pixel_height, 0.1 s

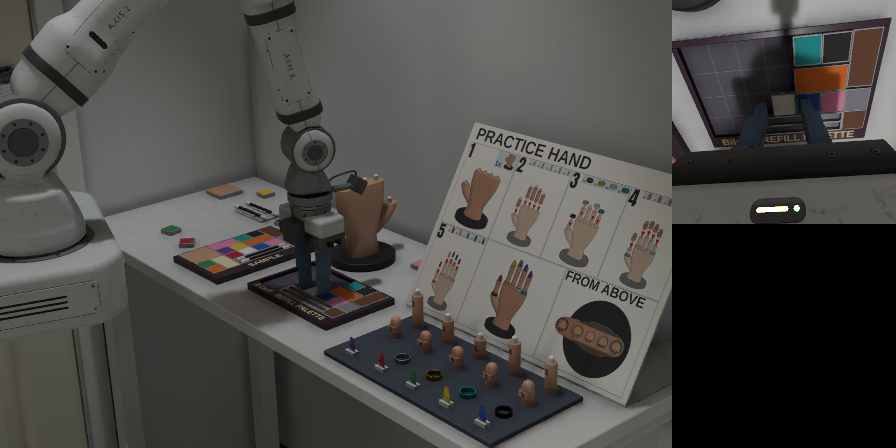R -62 707 1611, 0 100 1, 61 1 -79, 37. Base. Camera 737, -1 35 93, 100 4 0

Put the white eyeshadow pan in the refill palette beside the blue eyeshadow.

R307265048500500500500 B500500500
